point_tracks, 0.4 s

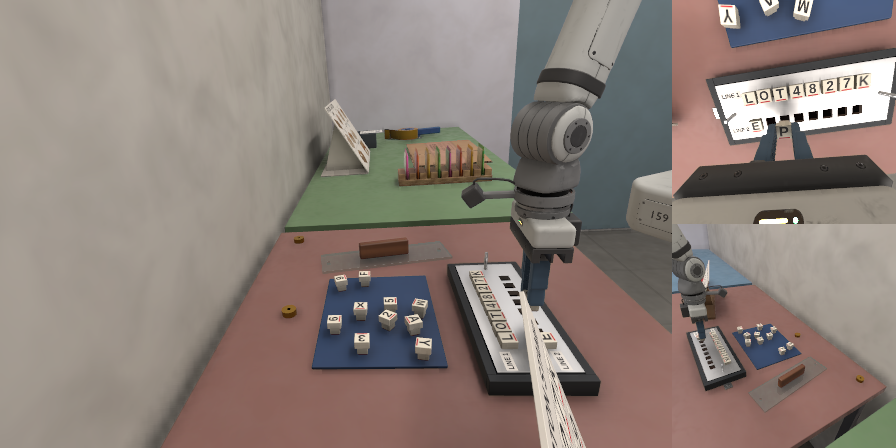R 280 96 558, 9 93 37, 16 -38 91, 20. Base. Camera 397, -9 -93 -37
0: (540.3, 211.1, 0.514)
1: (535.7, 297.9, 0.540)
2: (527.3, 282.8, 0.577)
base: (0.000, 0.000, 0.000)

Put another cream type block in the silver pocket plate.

0: (541.8, 220.5, 0.520)
1: (535.4, 302.0, 0.554)
2: (530.3, 294.2, 0.573)
base: (0.000, 0.000, -0.001)
